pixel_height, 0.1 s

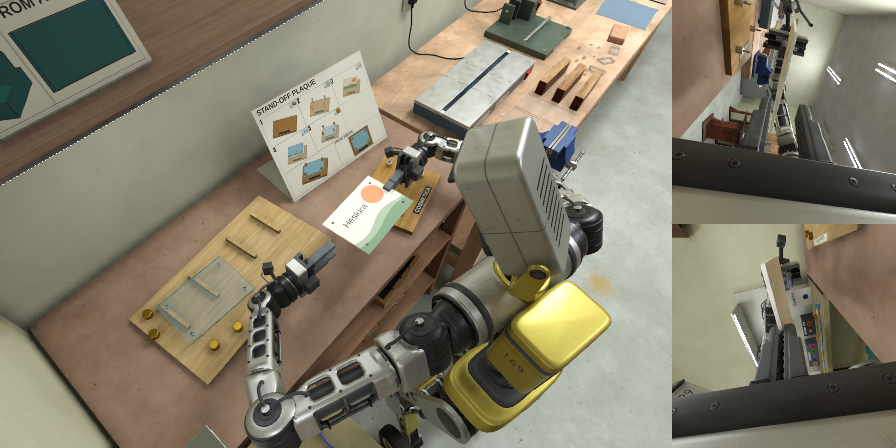R 139 885 758, -61 2 -79, 0 100 2, 3. L -18 886 558, 70 0 72, 0 -100 0, 26. Base. Camera 1030, 0 81 58, 100 0 0

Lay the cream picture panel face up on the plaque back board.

R387187147498500501497 L329250144500500500500 B500500500
